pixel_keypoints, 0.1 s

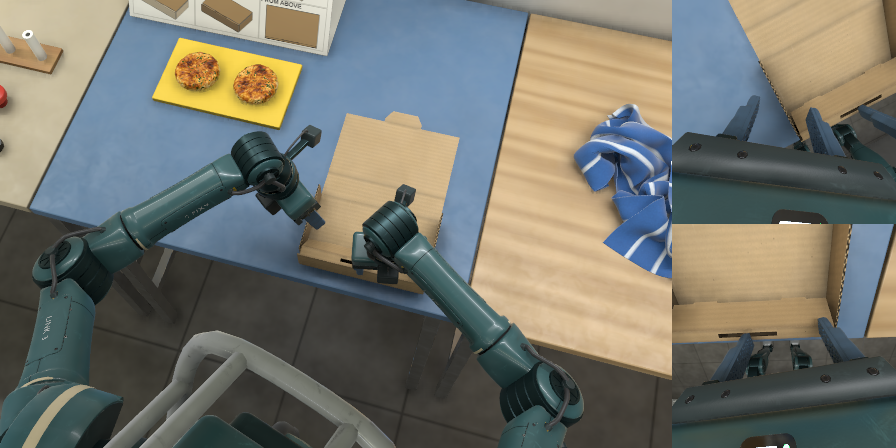R 87 75 1195, 6 33 94, 99 6 -8, 83. L -51 -27 1219, 29 31 90, 57 70 -43, 60. Base. Camera 1184, -3 -40 -91

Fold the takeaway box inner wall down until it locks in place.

R551538509519568509583574508 L433442501473512494459458496 B500500500
